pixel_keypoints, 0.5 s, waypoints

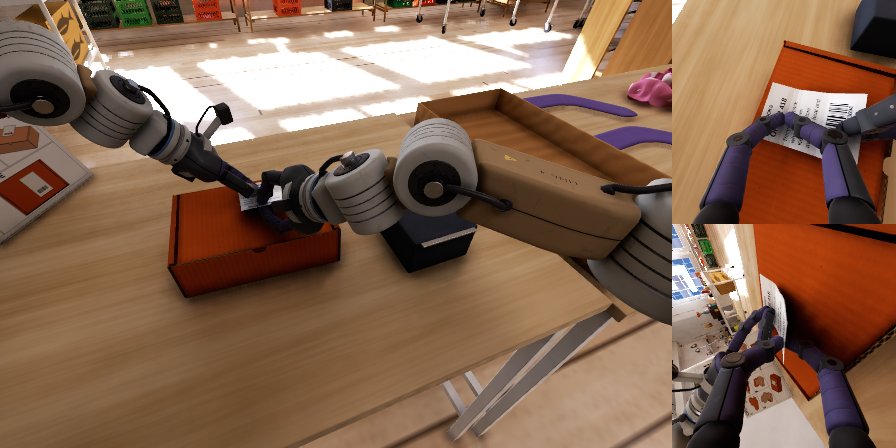R -113 -31 518, -61 1 79, 20 97 15, 0, tips 0 -7 146, 0 7 147. L -146 -64 574, 50 29 82, 61 55 -57, 0, tips 0 7 146, 0 -5 146. Base. Head 9 44. Camera 447, 0 -72 -69

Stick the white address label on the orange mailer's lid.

R470469487425449479428467485t500507497i500491496 L336374446402434456397425457t500491497i500509496 B500500500
